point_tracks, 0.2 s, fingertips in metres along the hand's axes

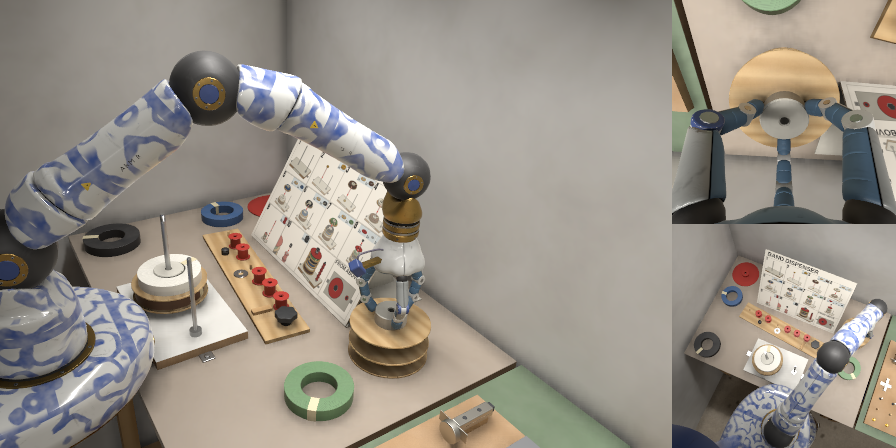R 98 149 990, -4 89 46, -13 -46 88, 52, tips 0 -34 147, 30 17 146, -29 16 146. Base. Camera 676, 4 -89 -46
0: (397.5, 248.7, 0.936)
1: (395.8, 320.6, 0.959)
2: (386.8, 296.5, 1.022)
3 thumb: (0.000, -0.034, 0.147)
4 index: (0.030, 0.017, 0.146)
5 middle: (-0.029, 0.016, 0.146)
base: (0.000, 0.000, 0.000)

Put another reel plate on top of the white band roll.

0: (395.6, 234.0, 0.924)
1: (393.0, 304.7, 0.953)
2: (385.8, 285.9, 1.004)
3 thumb: (0.000, -0.022, 0.143)
4 index: (0.016, 0.009, 0.142)
5 middle: (-0.015, 0.008, 0.141)
